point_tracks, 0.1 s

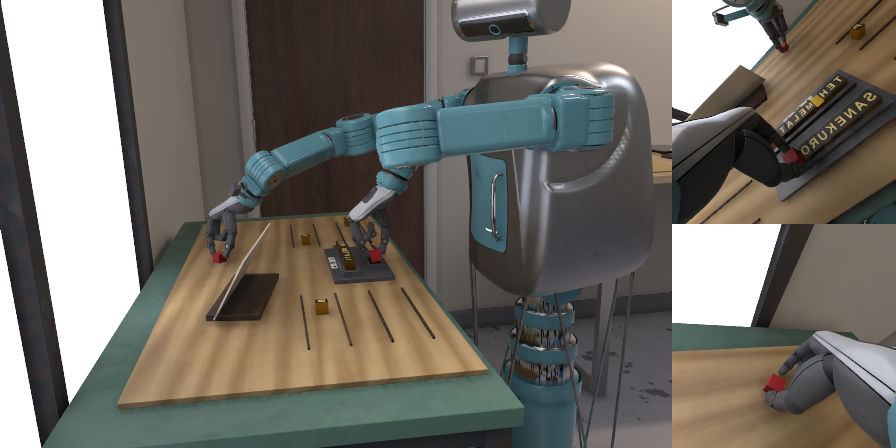R -271 61 1327, -12 99 3, -78 -12 61, 18, tips 16 23 124, 15 68 125, 6 44 74. L 79 55 1204, 20 95 24, 97 -22 8, 9, tips 16 -29 124, 16 -61 125, 7 -45 62. Base. Camera 401, -4 -97 -24
0: (224.2, 198.2, 1.323)
1: (223.8, 250.6, 1.315)
2: (213.1, 248.2, 1.338)
3: (0.016, 0.023, 0.124)
4: (0.015, 0.068, 0.125)
5: (0.006, 0.044, 0.074)
10: (362.0, 194.5, 1.175)
11: (379.1, 247.7, 1.205)
12: (366.0, 250.8, 1.202)
13: (0.016, -0.029, 0.124)
14: (0.016, -0.061, 0.125)
15: (0.007, -0.045, 0.062)
base: (0.000, 0.000, 0.000)

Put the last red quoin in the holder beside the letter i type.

0: (224.3, 199.3, 1.323)
1: (223.1, 251.5, 1.317)
2: (213.8, 249.5, 1.337)
3: (0.016, 0.026, 0.124)
4: (0.015, 0.063, 0.125)
10: (361.1, 195.3, 1.178)
11: (376.2, 248.7, 1.207)
12: (367.1, 250.9, 1.206)
13: (0.017, -0.040, 0.121)
14: (0.017, -0.050, 0.122)
